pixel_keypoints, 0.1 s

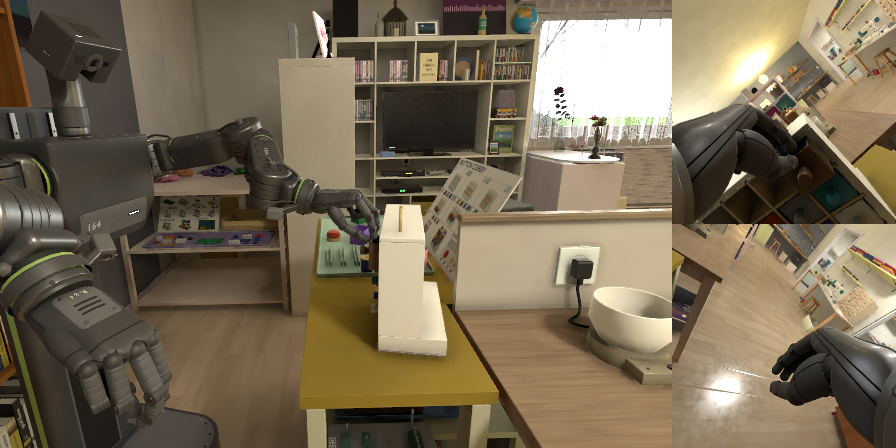R -172 162 347, 14 97 21, 90 -4 -43, 6, tips 12 30 104, 20 49 106, 6 49 105, -8 34 55, -18 33 50. L 57 19 696, 60 79 12, -78 55 30, 4, tips 13 -31 104, 20 -47 105, 6 -47 105, -9 -36 47, -18 -35 42. Base. Camera 1200, -2 -96 -27

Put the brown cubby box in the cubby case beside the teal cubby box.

R269582500293767503318776497t500500500m501500500l500500500 L486430501522517501534503498t500499500i500498500m500500500r500500501l500500502 B500500500
